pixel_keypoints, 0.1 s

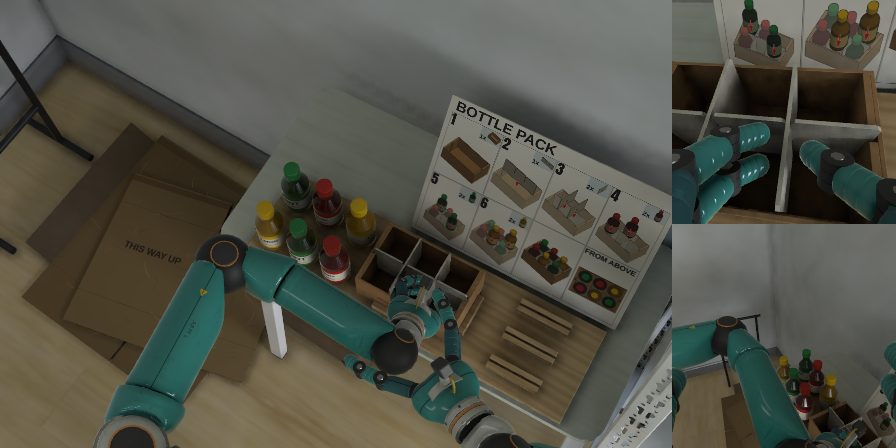R 84 148 1373, -52 -62 59, 82 -55 15, 126, tips 0 -75 146, 12 74 147, -12 74 147. L 160 118 1767, 30 -33 89, 90 42 -14, 20, tips 0 19 145, 12 -18 147, -12 -17 146. Camera 1768, -7 -41 -91

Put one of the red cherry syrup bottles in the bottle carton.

R612755500 L571627480608598479567570483t500520500i500480500m500479500
